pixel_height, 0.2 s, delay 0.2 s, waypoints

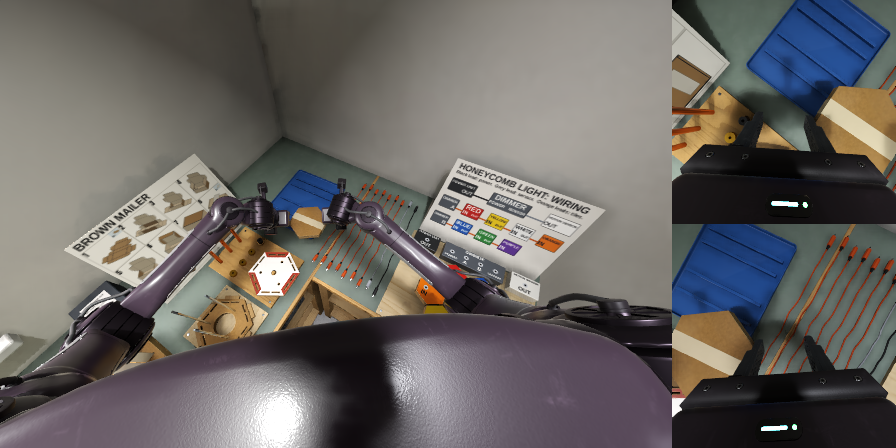R 11 654 425, -3 90 44, 100 0 7, 58. L -201 654 408, -4 90 44, 100 1 8, 59. Base. Head -8 58. Camera 788, 0 85 53, 100 0 0

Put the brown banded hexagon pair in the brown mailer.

R346242140499505500501 L282248141500505499511 B501500500 E496498
